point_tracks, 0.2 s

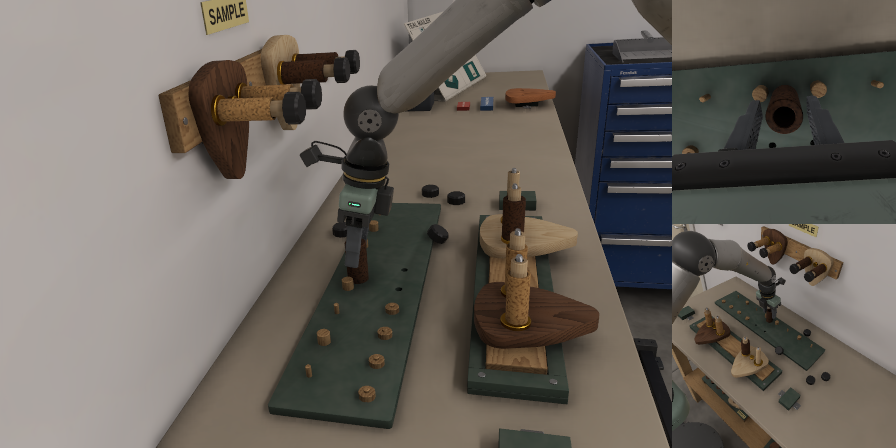R 32 42 894, -8 88 46, 25 -43 87, 46. Base. Camera 482, -9 -90 -42
0: (362.8, 180.2, 0.839)
1: (350.5, 259.9, 0.865)
2: (359.6, 240.2, 0.922)
base: (0.000, 0.000, 0.000)

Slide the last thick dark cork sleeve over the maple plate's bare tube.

0: (362.7, 179.7, 0.838)
1: (351.8, 256.5, 0.873)
2: (358.3, 242.3, 0.914)
